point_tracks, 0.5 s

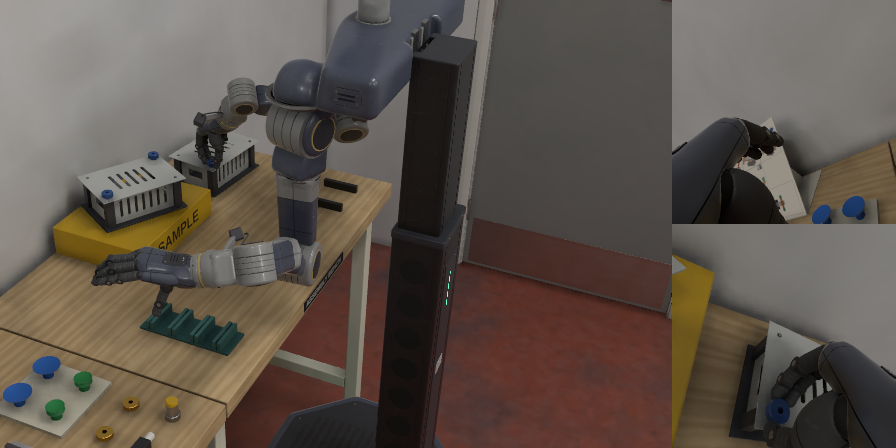R -306 -156 2193, -3 85 53, -67 -41 62, 21, tips 16 29 124, 24 65 125, 6 65 125, -9 42 57, -22 41 52. L -355 117 1534, -67 61 43, 74 59 32, 96, tips 15 12 123, 21 -106 124, 4 -106 125, -13 -107 122, -28 -104 102. Base. Camera 2009, 4 -84 -54
0: (208.6, 115.5, 2.129)
1: (215.9, 162.9, 2.181)
2: (206.1, 156.8, 2.206)
3: (0.016, 0.029, 0.124)
4: (0.024, 0.065, 0.125)
5: (0.006, 0.065, 0.125)
6: (-0.009, 0.042, 0.057)
7: (-0.022, 0.041, 0.052)
10: (169.9, 249.2, 1.483)
11: (156.1, 309.3, 1.553)
12: (101.2, 271.4, 1.515)
13: (0.015, 0.012, 0.123)
14: (0.021, -0.106, 0.124)
15: (0.004, -0.106, 0.125)
16: (-0.013, -0.107, 0.122)
17: (-0.028, -0.104, 0.102)
base: (0.000, 0.000, 0.000)

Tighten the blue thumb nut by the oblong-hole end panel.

0: (209.1, 115.7, 2.130)
1: (219.8, 159.1, 2.199)
2: (203.3, 160.6, 2.190)
3: (0.015, 0.030, 0.124)
5: (0.006, 0.066, 0.125)
6: (-0.010, 0.042, 0.057)
10: (170.2, 248.8, 1.483)
11: (156.2, 308.8, 1.553)
12: (101.4, 270.9, 1.516)
